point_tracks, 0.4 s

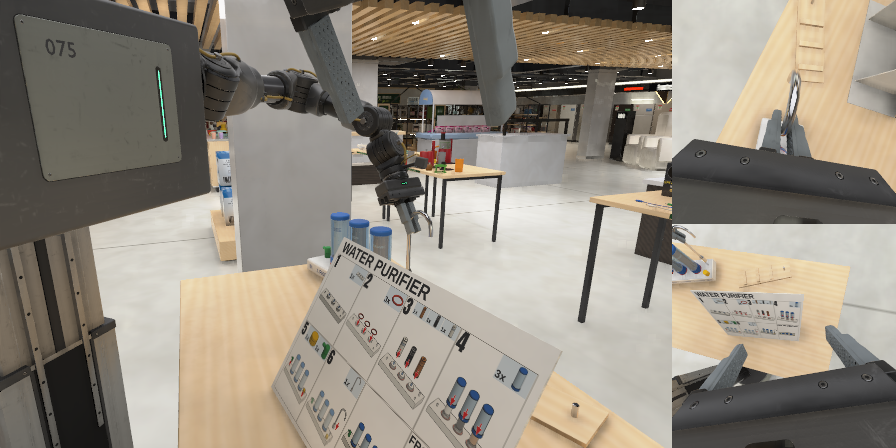R 51 -82 279, 37 74 56, 70 18 -70, 110. L 183 10 988, 29 93 -21, -84 14 -52, 9. Base. Camera 480, 0 -97 -26
0: (348.1, -111.6, 0.212)
1: (342.3, 103.2, 0.324)
2: (505.4, 98.4, 0.234)
10: (395.7, 181.2, 1.013)
11: (407.2, 228.2, 0.980)
12: (416.4, 226.3, 0.995)
base: (0.000, 0.000, 0.000)

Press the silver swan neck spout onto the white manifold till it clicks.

0: (348.9, -111.2, 0.211)
1: (343.0, 103.8, 0.324)
2: (506.7, 98.8, 0.233)
10: (393.4, 180.7, 1.021)
11: (406.1, 226.9, 0.991)
12: (412.3, 225.7, 1.002)
